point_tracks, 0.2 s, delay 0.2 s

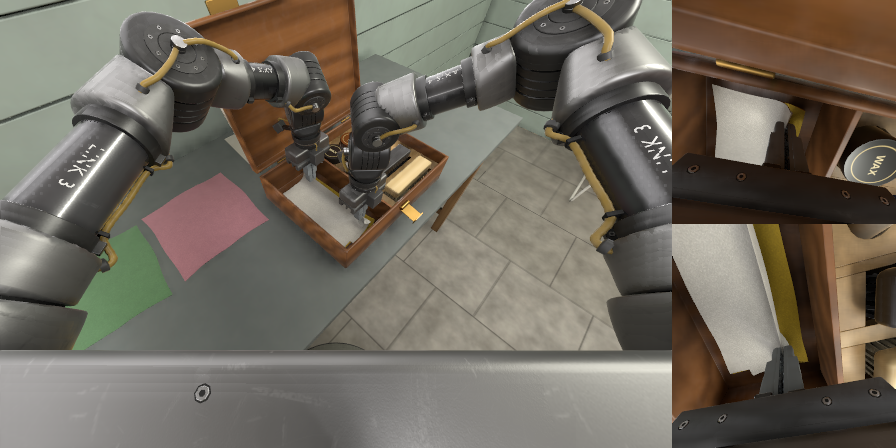R 61 -27 657, 0 54 84, 70 -60 38, 2. L -73 -138 728, -1 54 84, 70 -59 39, 2. Base. Head 0 57. Camera 584, 0 -54 -84
0: (363.0, 181.3, 0.555)
1: (355.8, 215.2, 0.652)
2: (361.6, 210.1, 0.661)
10: (306.1, 140.8, 0.628)
11: (312.6, 172.8, 0.733)
12: (306.8, 176.9, 0.724)
base: (0.000, 0.000, 0.000)
head: (0.001, 0.999)

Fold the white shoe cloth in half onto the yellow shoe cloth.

0: (355.0, 177.1, 0.516)
1: (348.8, 213.8, 0.612)
2: (354.8, 208.6, 0.621)
10: (295.3, 134.2, 0.588)
11: (303.9, 169.3, 0.692)
12: (297.8, 173.4, 0.684)
